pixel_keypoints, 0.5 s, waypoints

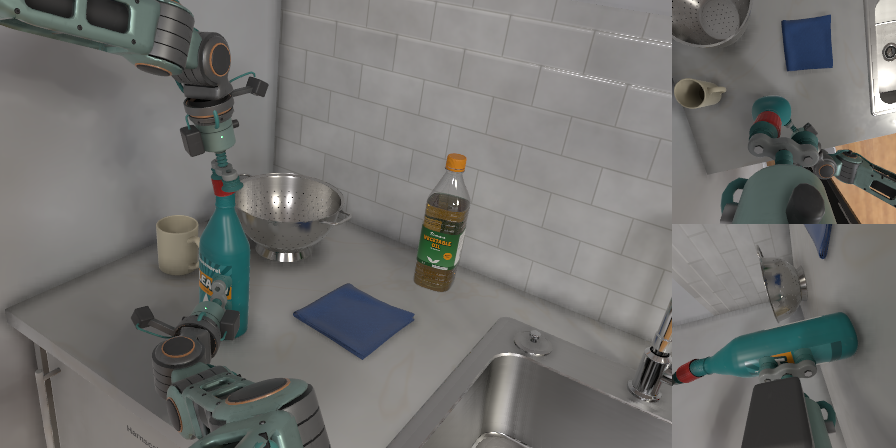R -184 113 1024, 14 -44 89, -8 89 45, 0. L -165 -65 956, 11 84 54, 48 43 -76, 0. Camera 1592, 9 -89 -45

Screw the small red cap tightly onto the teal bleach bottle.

R362667500386594500386609500 L388329517395446506390439506
